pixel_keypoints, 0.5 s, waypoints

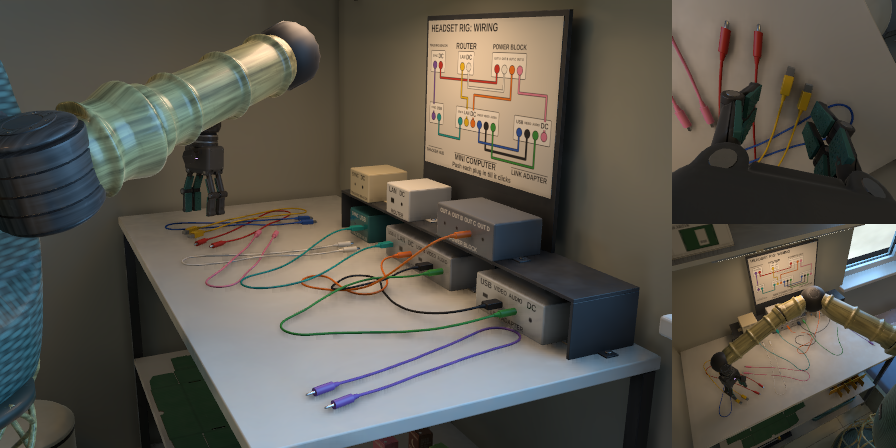R -316 -41 1701, -5 98 18, -81 -14 56, 66. Camera 464, -1 -97 -26

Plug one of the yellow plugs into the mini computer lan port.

R367402502382480505354474501
